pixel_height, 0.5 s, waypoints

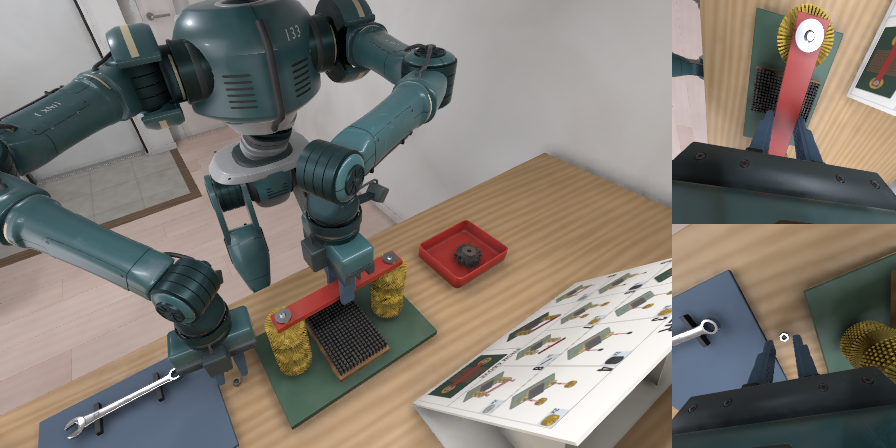R -199 531 254, 0 100 -1, 92 0 39, 25. L -17 418 327, 0 100 0, 53 0 -85, 28. Base. Camera 571, -4 66 75, 100 6 0

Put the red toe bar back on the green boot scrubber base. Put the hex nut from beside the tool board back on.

R230370040 L339287150500500500473 B500500500
